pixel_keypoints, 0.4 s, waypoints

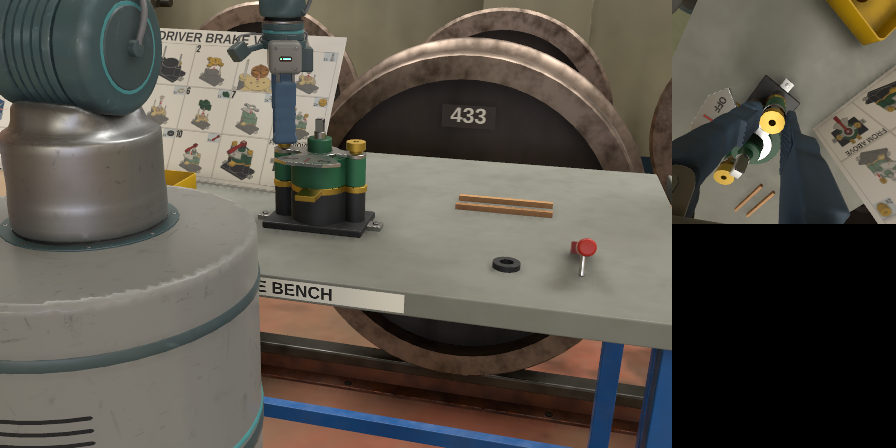R -83 -142 1184, -2 94 33, -13 -33 93, 28. Camera 1251, 1 -94 -33

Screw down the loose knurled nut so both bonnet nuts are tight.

R454250496446368506464363487
